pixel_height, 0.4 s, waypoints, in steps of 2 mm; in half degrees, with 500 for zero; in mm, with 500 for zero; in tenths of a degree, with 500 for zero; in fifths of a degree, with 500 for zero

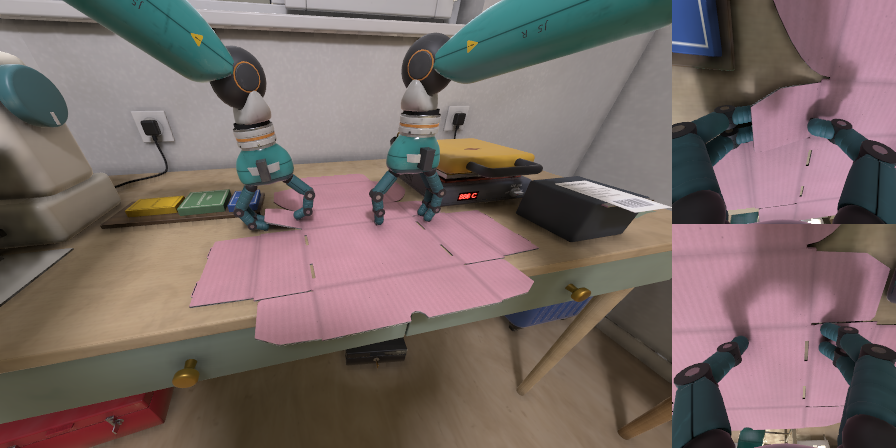R 130 209 380, 1 100 1, 97 -1 23, 80, tips 0 -49 146, 12 48 147, -12 48 146. L -103 223 370, 13 99 4, 97 -13 22, 46, tips 0 32 130, 12 -31 131, -12 -31 131. Base. Head 0 31. Camera 988, 0 52 85, 100 0 0

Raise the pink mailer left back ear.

R401220383499500500504t500498500i500501500m500501501 L292209396502500491499t500500500i500500500m500501501 B500500500
